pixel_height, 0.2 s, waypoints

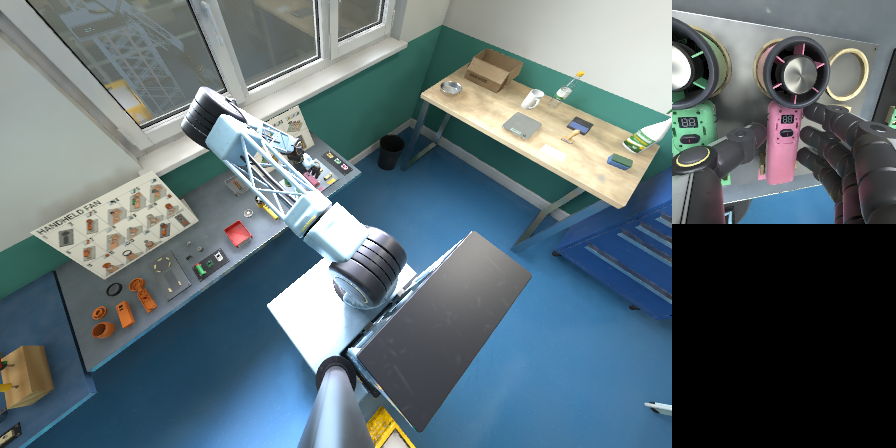R -151 973 830, 17 96 21, 70 -27 66, 37, tips 0 -32 175, 30 29 179, 0 28 179, -30 28 178. Camera 1025, 0 88 48, 100 0 0

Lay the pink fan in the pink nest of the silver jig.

R308174068500499501506t500498500i500504499m500504499r500504499
